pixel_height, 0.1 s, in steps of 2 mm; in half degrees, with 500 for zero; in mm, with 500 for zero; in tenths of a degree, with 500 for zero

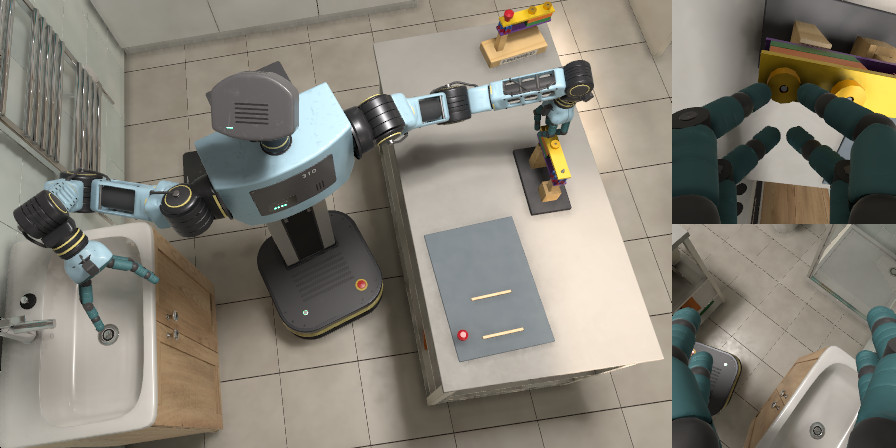R -494 1047 258, 44 73 -52, -69 -10 -72, 112, tips 19 -66 131, 19 66 131, -19 66 131, -19 -66 131. L 483 1402 810, -8 100 -2, 32 0 -95, 17, tips 18 16 131, 19 -17 131, -19 -10 131, -19 10 131. Base. Camera 2379, -7 93 36, 100 7 0

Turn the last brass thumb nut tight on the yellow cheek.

R123297666 L545127488500508500499t500500500i500500500m500505500r500495500 B500500500
